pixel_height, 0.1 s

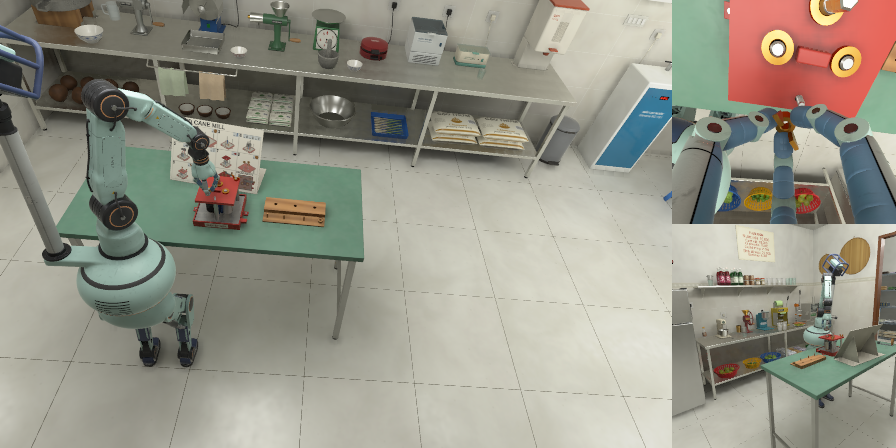R -385 1234 1292, 7 100 0, 94 -6 -33, 13, tips 0 -13 146, 13 7 147, -13 7 146. Base. Camera 1437, 8 73 68, 99 -11 0

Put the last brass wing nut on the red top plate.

R212192191499500499487t500508496i487492492m512496494 B500500500
